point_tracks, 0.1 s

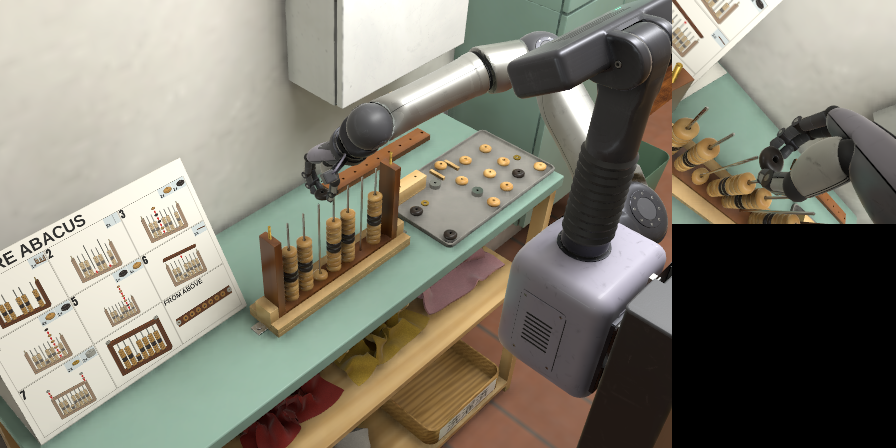R -23 -56 1348, 1 75 66, -68 -48 55, 21, tips 12 22 104, 20 56 105, 5 55 105, -8 35 50. Base. Camera 1086, 0 -75 -66
0: (320.0, 132.5, 1.268)
1: (329.8, 195.9, 1.336)
2: (313.6, 184.8, 1.359)
3: (0.012, 0.022, 0.104)
4: (0.020, 0.056, 0.105)
5: (0.005, 0.055, 0.105)
6: (-0.008, 0.035, 0.050)
base: (0.000, 0.000, 0.000)

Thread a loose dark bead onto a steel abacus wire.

0: (315.4, 134.1, 1.268)
1: (322.2, 195.4, 1.341)
2: (311.6, 188.3, 1.355)
3: (0.013, 0.027, 0.103)
4: (0.019, 0.052, 0.105)
5: (0.005, 0.054, 0.104)
